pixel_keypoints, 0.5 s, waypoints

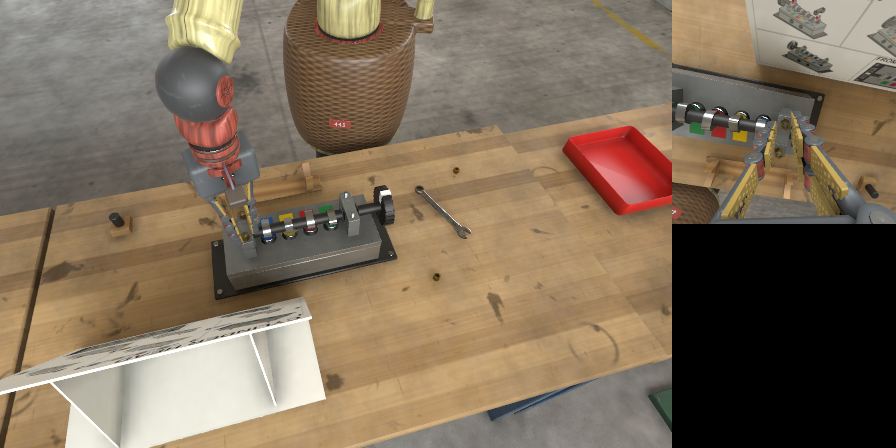R -160 4 663, 0 59 81, -88 38 -27, 20. Base. Camera 705, -1 -58 -82

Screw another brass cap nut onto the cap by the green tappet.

R465409438476471460465503435 B500500500
